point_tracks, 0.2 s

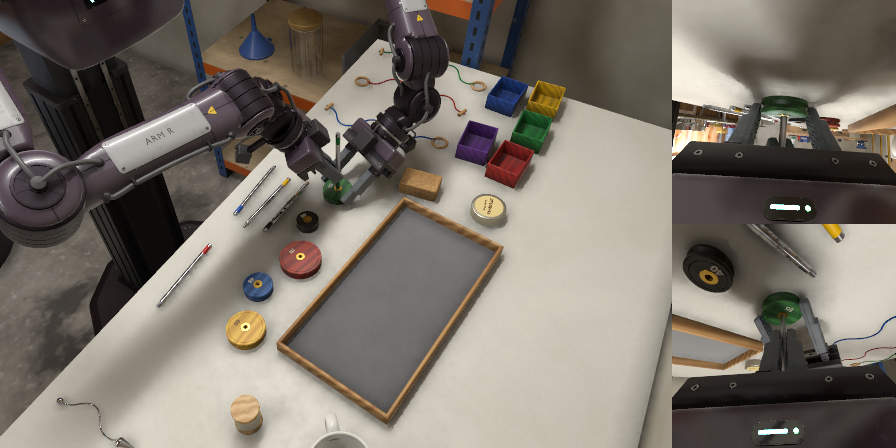R -3 -91 1006, 56 43 71, -21 -75 62, 7. L 4 -67 1037, -67 72 17, 56 64 -53, 54. Camera 1571, 0 -64 -77
0: (291.6, 135.5, 0.921)
1: (334.7, 177.1, 0.998)
2: (331.6, 166.6, 1.014)
10: (382.0, 137.0, 1.016)
11: (348.8, 198.7, 1.017)
12: (326.2, 174.2, 1.057)

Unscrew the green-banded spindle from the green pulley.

0: (298.5, 146.9, 0.903)
1: (336.6, 175.6, 0.999)
2: (330.0, 169.1, 1.010)
10: (382.3, 136.7, 1.016)
11: (347.6, 196.8, 1.020)
12: (328.0, 175.4, 1.054)
